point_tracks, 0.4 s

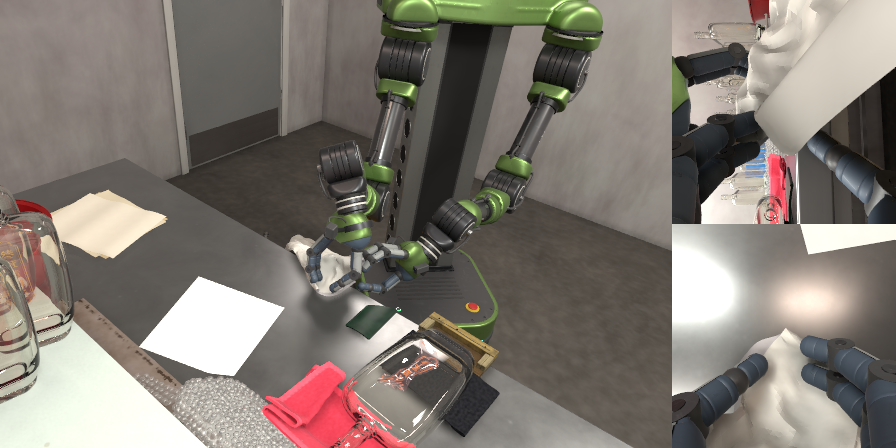R -19 112 967, -40 89 22, -83 -45 33, 24, tips 0 -21 145, 12 20 146, -12 20 147. L 59 106 1003, -89 23 -40, 1 88 48, 34, tips 0 26 146, 12 -25 147, -12 -25 146. Camera 1403, 7 -83 -55
0: (349.6, 225.6, 0.940)
1: (334.4, 284.7, 0.960)
2: (316.2, 273.9, 0.974)
3: (0.000, -0.021, 0.145)
4: (0.012, 0.020, 0.146)
5: (-0.012, 0.020, 0.147)
10: (411.5, 259.1, 1.051)
11: (363.3, 285.0, 1.016)
12: (363.8, 263.3, 0.990)
13: (0.000, 0.026, 0.146)
14: (0.012, -0.025, 0.147)
15: (-0.012, -0.025, 0.146)

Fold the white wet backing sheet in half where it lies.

0: (349.1, 227.2, 0.942)
1: (334.0, 286.1, 0.962)
2: (315.6, 275.1, 0.977)
3: (0.000, -0.022, 0.146)
10: (405.6, 260.2, 1.047)
11: (357.1, 286.3, 1.013)
12: (357.3, 264.6, 0.986)
